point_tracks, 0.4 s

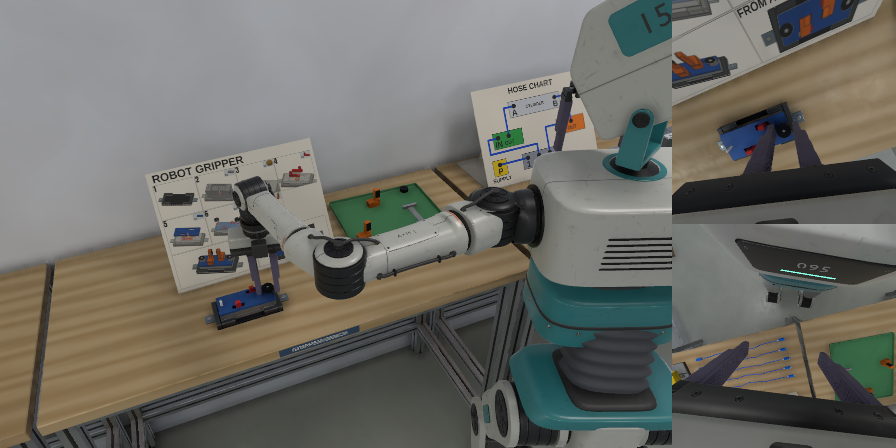R 557 -174 1124, 5 81 59, -100 3 5, 128. L -160 147 1207, 5 81 59, 99 -12 8, 31. Base. Camera 868, -5 -81 -59
0: (603.6, 90.8, 1.053)
1: (624.5, 142.3, 1.120)
2: (555.2, 144.6, 1.128)
10: (259.7, 245.5, 1.136)
11: (277.5, 284.1, 1.209)
12: (255.9, 286.9, 1.205)
base: (0.000, 0.000, 0.000)

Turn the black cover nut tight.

0: (603.7, 90.8, 1.053)
1: (624.6, 142.3, 1.120)
2: (555.2, 144.6, 1.127)
10: (259.5, 245.3, 1.136)
11: (272.6, 278.7, 1.224)
12: (260.6, 292.2, 1.188)
